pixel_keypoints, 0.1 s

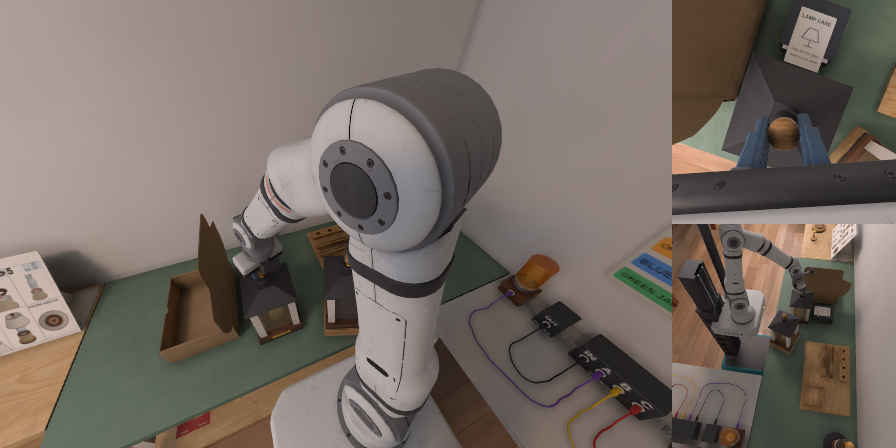R -214 133 635, -22 56 80, 69 -49 54, 27. Base. Camera 799, 0 -74 -67

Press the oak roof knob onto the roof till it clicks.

R423542509422574519428567496 B500500500
